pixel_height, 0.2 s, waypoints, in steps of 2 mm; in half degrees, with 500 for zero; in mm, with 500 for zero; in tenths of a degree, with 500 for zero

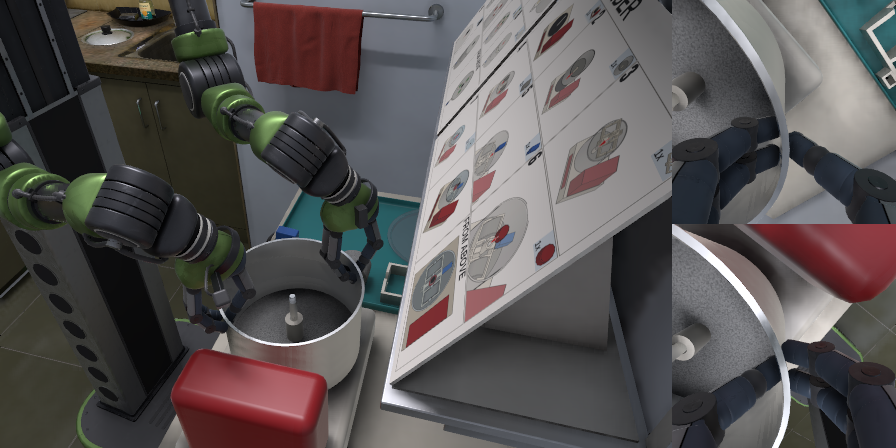R -160 549 460, 1 100 0, -89 1 -45, 0, tips 0 -6 144, 12 6 146, -12 7 146. L 29 550 559, 7 99 -12, 89 0 45, 0, tips 0 8 144, 12 -8 146, -12 -8 146. Base. Camera 1556, 0 63 77, 100 0 0

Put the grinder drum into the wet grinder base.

R223317502500500500500t500504498i500497498m500496498 L352269502500500500500t500496498i500504498m500504499 B500500500
